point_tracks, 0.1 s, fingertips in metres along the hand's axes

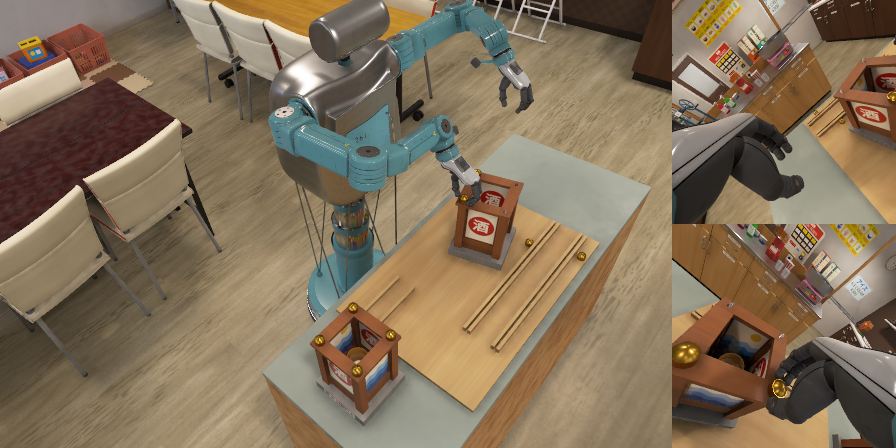R 371 -79 1468, 10 68 72, 67 49 -56, 28, tips 15 26 123, 24 69 125, 6 69 125. L 548 -368 1579, 9 69 72, -72 -45 52, 35, tips 15 -22 124, 24 -72 125, 6 -71 125. Base. Camera 2101, -10 -68 -73
0: (467.1, 163.7, 1.382)
1: (456.6, 191.8, 1.482)
2: (470.0, 199.5, 1.455)
3 thumb: (0.015, 0.026, 0.123)
4 index: (0.024, 0.069, 0.125)
5 middle: (0.006, 0.069, 0.125)
10: (517.7, 69.6, 1.493)
11: (503.4, 101.8, 1.593)
12: (519.3, 107.6, 1.565)
13 thumb: (0.015, -0.022, 0.124)
14 index: (0.024, -0.072, 0.125)
15 middle: (0.006, -0.071, 0.125)
base: (0.000, 0.000, 0.000)

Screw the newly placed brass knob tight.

0: (467.2, 164.1, 1.380)
1: (454.2, 194.2, 1.475)
2: (472.2, 197.4, 1.460)
3 thumb: (0.015, 0.024, 0.124)
4 index: (0.024, 0.070, 0.125)
5 middle: (0.006, 0.070, 0.125)
10: (517.7, 69.6, 1.493)
11: (503.3, 101.8, 1.593)
12: (519.2, 107.5, 1.565)
13 thumb: (0.016, -0.021, 0.124)
15 middle: (0.006, -0.072, 0.125)
